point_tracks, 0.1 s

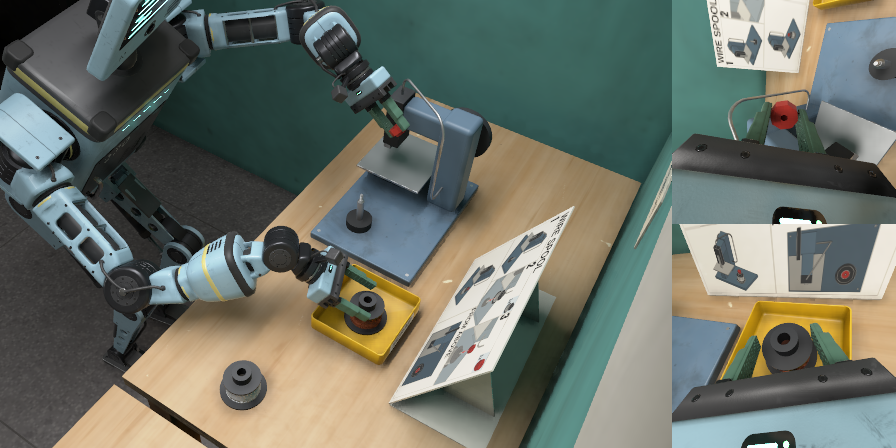R 62 153 1355, 81 50 31, -18 72 -67, 70. L 128 -202 1402, 62 76 19, -50 19 85, 34. Base. Camera 1164, 4 -68 -74
0: (317.2, 269.9, 1.317)
1: (368.7, 281.1, 1.385)
2: (361.9, 316.3, 1.325)
10: (361.1, 80.6, 1.379)
11: (388.8, 130.6, 1.425)
12: (403.5, 122.6, 1.379)
base: (0.000, 0.000, 0.000)

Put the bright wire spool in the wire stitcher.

0: (306.4, 268.7, 1.301)
1: (359.2, 280.5, 1.369)
2: (351.5, 316.0, 1.308)
10: (361.0, 80.6, 1.379)
11: (393.3, 128.1, 1.411)
12: (398.7, 125.1, 1.394)
